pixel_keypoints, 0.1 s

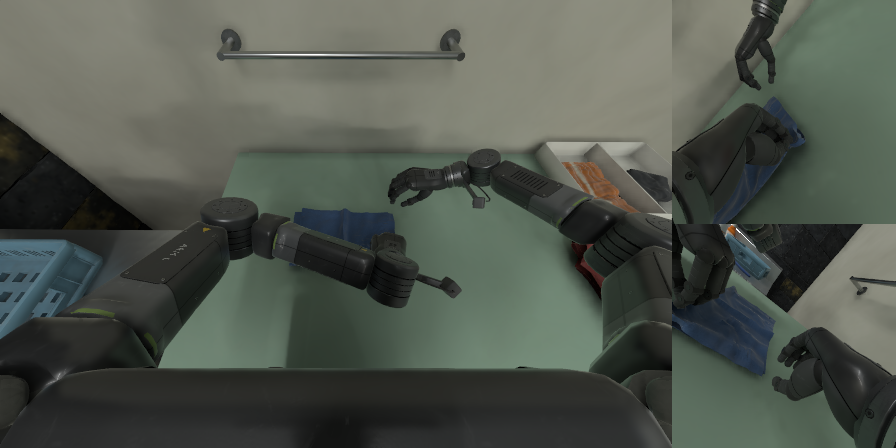R 188 -67 666, -43 46 78, -90 -29 -32, 24, tips 15 28 124, 21 66 125, 4 67 125, -13 67 122, -28 69 109. L 136 97 575, 2 49 87, -27 84 -46, 0, tips 15 -52 120, 22 -56 126, 4 -50 123, -13 -50 121, -28 -52 109. Base. Head 0 54. Camera 573, 0 -55 -84

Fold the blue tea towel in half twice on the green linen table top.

R592427500569469502555460498t500500500i500500500m500499500r500500500l500499500 L563524489551561487553546494t500515504i499498499m500491502r500491500l500491500 B500500500 E500500
